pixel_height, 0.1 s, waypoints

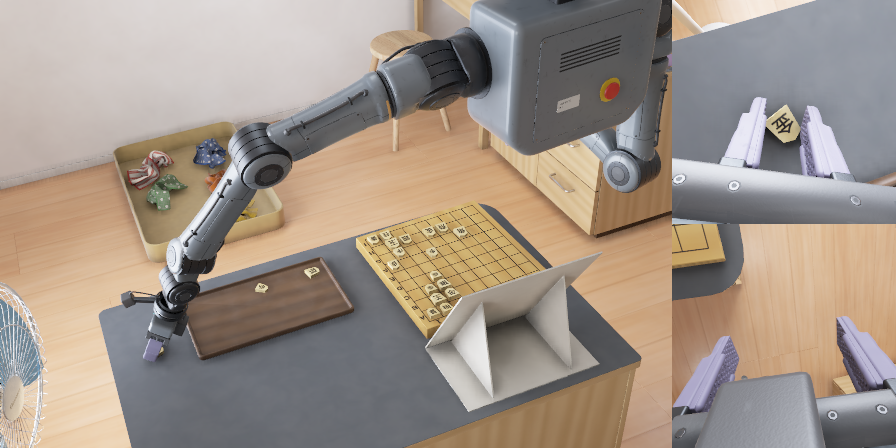R 342 1112 1888, -30 95 13, -41 -25 88, 94. L -480 1288 1336, -44 90 5, 10 0 99, 33. Base. Camera 1305, -4 59 81, 100 7 0

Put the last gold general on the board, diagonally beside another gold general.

R500126193500501500500 L152346022499500500493 B500500500
